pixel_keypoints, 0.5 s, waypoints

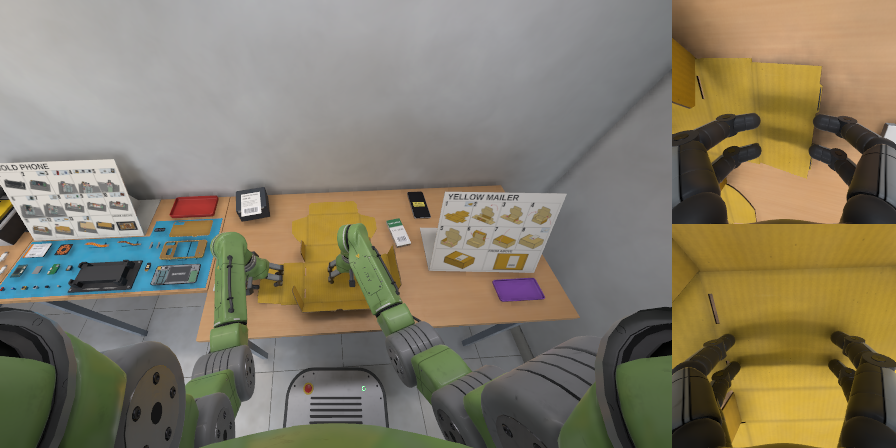R 45 183 893, -1 57 82, -100 4 -4, 107, tips 19 -62 147, 18 61 147, -18 62 147, -18 -63 147. L -233 201 871, 21 55 80, -98 16 15, 52, tips 18 37 133, 18 -31 131, -18 -32 130, -18 36 132. Base. Head 0 55. Camera 853, 0 -57 -82

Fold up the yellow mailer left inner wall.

R513556513528578510496580512t500500500i500499501m500500500r500505502 L425553459435578462451574462t501492498i500506498m500506498r500491498 B500500500
